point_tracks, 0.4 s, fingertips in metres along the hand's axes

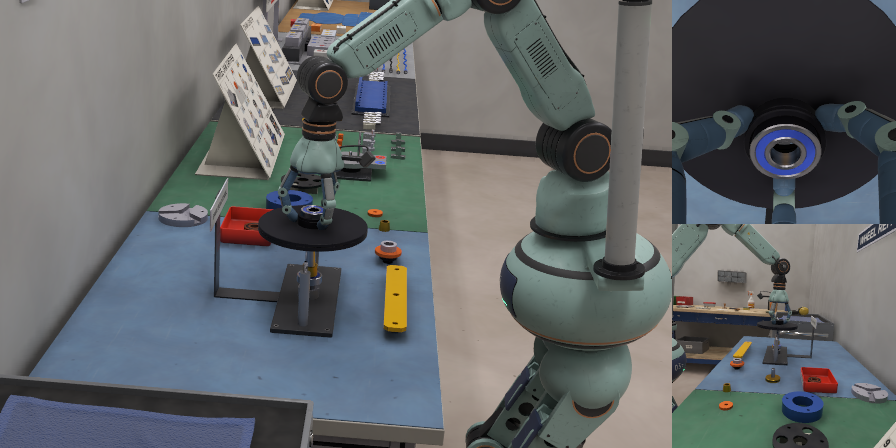R -40 -15 1760, -7 94 35, -55 26 -80, 51, tips 0 -32 146, 29 17 146, -29 17 146. Base. Camera 1648, 6 -93 -36
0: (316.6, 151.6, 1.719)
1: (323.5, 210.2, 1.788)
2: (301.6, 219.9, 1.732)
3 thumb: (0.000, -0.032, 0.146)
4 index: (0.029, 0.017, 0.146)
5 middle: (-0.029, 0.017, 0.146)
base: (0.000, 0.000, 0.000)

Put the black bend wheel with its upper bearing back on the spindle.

0: (314.4, 174.1, 1.740)
1: (319.0, 232.0, 1.805)
2: (301.8, 240.2, 1.760)
3 thumb: (0.000, -0.008, 0.135)
4 index: (-0.004, 0.000, 0.128)
5 middle: (0.004, 0.000, 0.128)
